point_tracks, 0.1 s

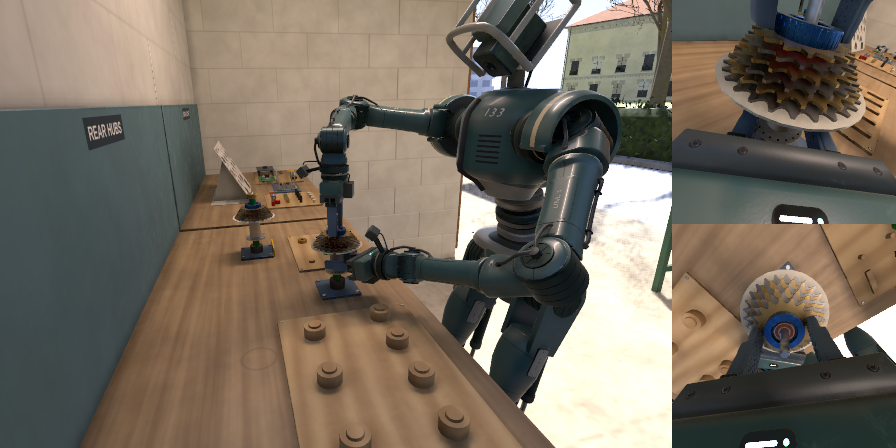R -1 8 956, 2 95 30, 21 -29 93, 56. L 2 92 983, -78 -1 62, 60 -25 76, 48. Base. Camera 453, -2 -95 -30
0: (333.5, 177.7, 0.920)
1: (331.2, 231.2, 0.921)
2: (337.7, 221.8, 0.991)
10: (376.3, 263.2, 0.909)
11: (343.5, 255.5, 1.009)
12: (327.3, 264.2, 0.958)
base: (0.000, 0.000, 0.000)

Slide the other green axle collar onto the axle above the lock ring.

0: (333.9, 176.8, 0.920)
1: (331.5, 230.3, 0.920)
2: (338.1, 221.0, 0.991)
10: (376.7, 263.5, 0.908)
11: (343.7, 255.8, 1.007)
12: (327.6, 264.5, 0.956)
